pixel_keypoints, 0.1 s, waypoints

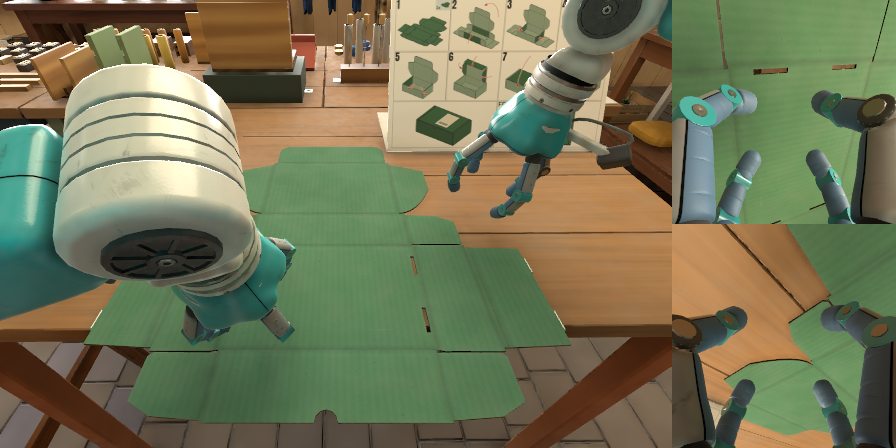R 202 -51 443, -20 65 74, -98 -7 -20, 72, tips 0 -42 123, 42 0 123, 0 43 123, -43 0 123. L -87 74 331, -6 43 90, -73 -63 26, 57, tips 0 35 123, 34 0 123, 0 -35 124, -34 0 123. Base. Head 0 42. Camera 333, 0 -74 -67

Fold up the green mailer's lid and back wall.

R711317520677454498615425503t500500500i500500500m500500500r499500500 L413589451407598465458674474t500500500i500500500m500500500r500500500 B500500501
